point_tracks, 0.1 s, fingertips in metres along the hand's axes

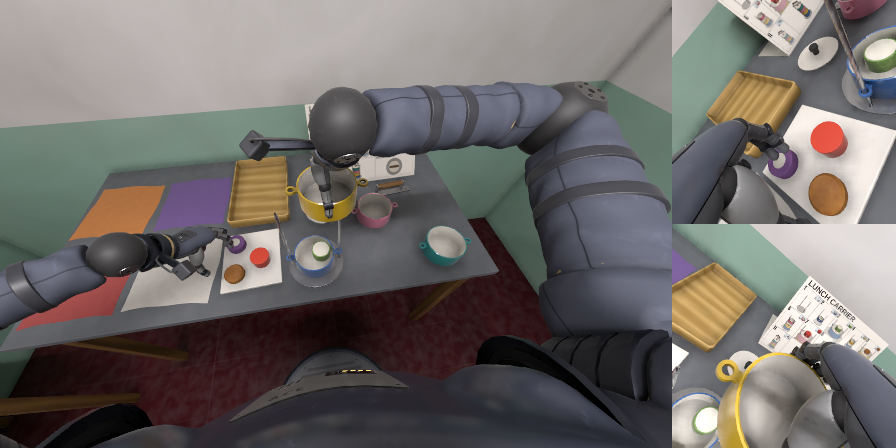R -23 -74 457, 0 58 82, -15 -81 57, 96, tips 15 -20 118, 22 113 120, 4 112 123, -12 108 121, -28 105 102. L -309 87 582, 0 58 81, -34 77 -55, 72, tips 15 -4 125, 23 -90 125, 6 -91 125, -10 -40 66, -21 -39 60. Base. Head -9 54. Camera 657, 0 -58 -81
0: (320.6, 133.7, 0.359)
1: (327.5, 208.7, 0.424)
2: (320.7, 167.7, 0.490)
3 thumb: (0.015, -0.020, 0.118)
4 index: (0.022, 0.113, 0.120)
5 middle: (0.004, 0.112, 0.123)
6 ring: (-0.012, 0.108, 0.121)
7 little: (-0.028, 0.105, 0.102)
10: (192.2, 231.1, 0.484)
11: (204.6, 272.2, 0.557)
12: (226.8, 242.2, 0.607)
13 thumb: (0.015, -0.004, 0.125)
14 index: (0.023, -0.090, 0.125)
15 middle: (0.006, -0.091, 0.125)
16 ring: (-0.010, -0.040, 0.066)
17 little: (-0.021, -0.039, 0.060)
base: (0.000, 0.000, 0.000)
head: (-0.150, 0.950)

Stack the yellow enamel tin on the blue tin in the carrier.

0: (299.2, 139.1, 0.363)
1: (309.0, 212.5, 0.428)
2: (304.7, 171.3, 0.494)
3 thumb: (0.012, -0.011, 0.121)
4 index: (0.021, 0.099, 0.124)
5 middle: (0.005, 0.103, 0.124)
6 ring: (-0.012, 0.101, 0.123)
10: (192.3, 231.3, 0.484)
11: (204.7, 272.3, 0.557)
12: (226.8, 242.4, 0.607)
head: (-0.150, 0.947)
